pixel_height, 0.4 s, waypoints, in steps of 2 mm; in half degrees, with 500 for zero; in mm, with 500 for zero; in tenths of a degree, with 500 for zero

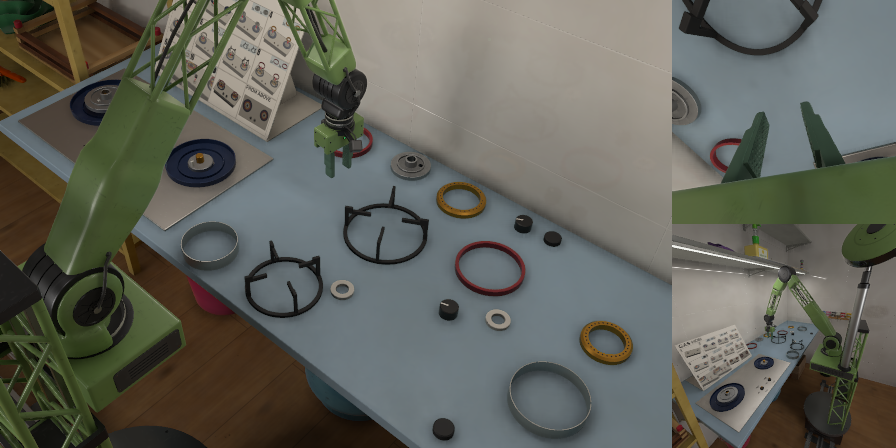R 10 1123 1335, 0 100 0, -75 0 -67, 42. Base. Camera 2077, 0 70 72, 100 0 0

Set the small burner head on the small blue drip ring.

R337169477500500500500 B501480481
